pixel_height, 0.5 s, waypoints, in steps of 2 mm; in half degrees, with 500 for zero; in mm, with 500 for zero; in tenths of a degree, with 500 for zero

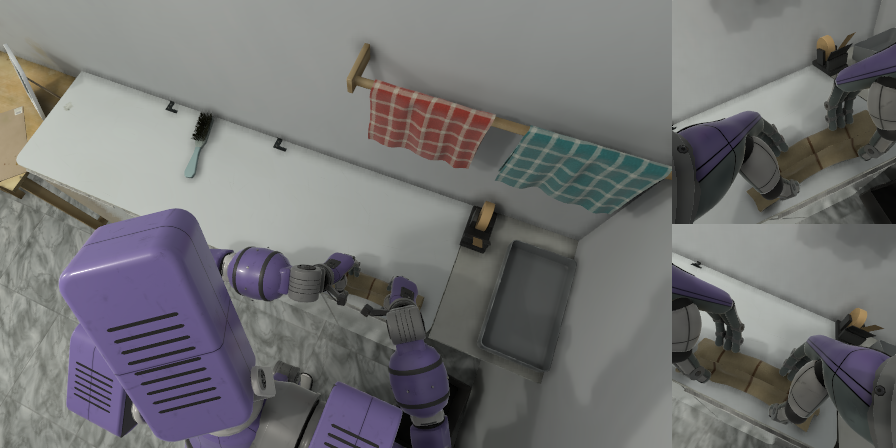R 42 1102 217, -28 96 -3, 40 15 91, 45, tips 15 17 124, 21 77 126, 4 77 125, -13 77 122. L -55 1101 261, 17 96 -22, -40 -14 -91, 45, tips 15 -17 124, 21 -77 125, 4 -77 125, -13 -77 121. Base. Camera 1965, -8 93 36, 100 8 0

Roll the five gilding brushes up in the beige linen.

R386301424488500505499t500500500 L348286424489500506500t500500500i500500500r500501500 B500500500
